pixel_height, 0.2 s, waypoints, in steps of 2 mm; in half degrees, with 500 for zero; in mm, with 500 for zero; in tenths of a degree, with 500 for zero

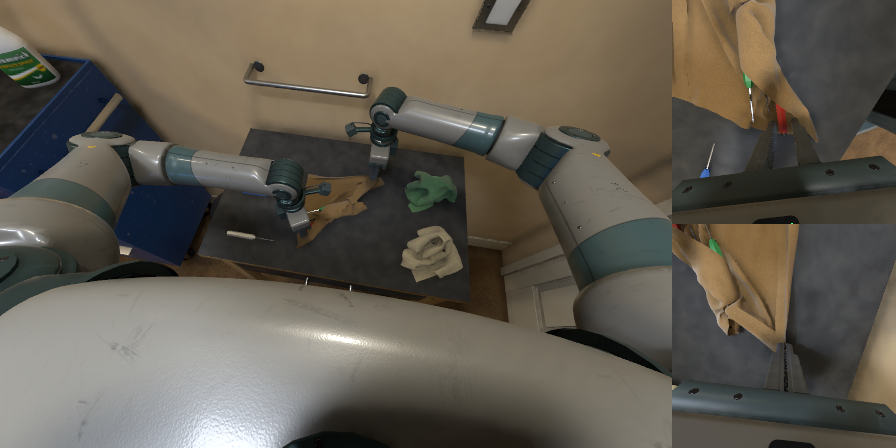R 122 665 474, 1 100 0, 18 -1 98, 2. L -106 696 299, 0 100 0, 37 0 -93, 27. Base. Camera 1471, 0 91 41, 100 0 0

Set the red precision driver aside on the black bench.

R373174403500500500501 L300227388500500500496 B500500500
